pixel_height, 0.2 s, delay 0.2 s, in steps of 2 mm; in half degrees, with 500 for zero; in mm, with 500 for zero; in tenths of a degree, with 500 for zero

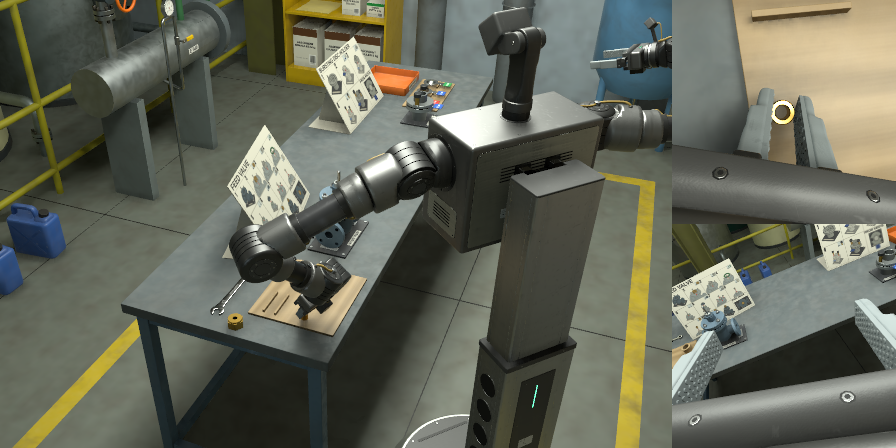R 749 725 1935, -79 29 54, 57 4 82, 110. L -95 1278 1497, -39 85 35, 67 0 74, 18. Base. Camera 2118, 0 55 83, 100 0 0

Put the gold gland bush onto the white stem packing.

R601058697 L306285449500505499482 B500500500
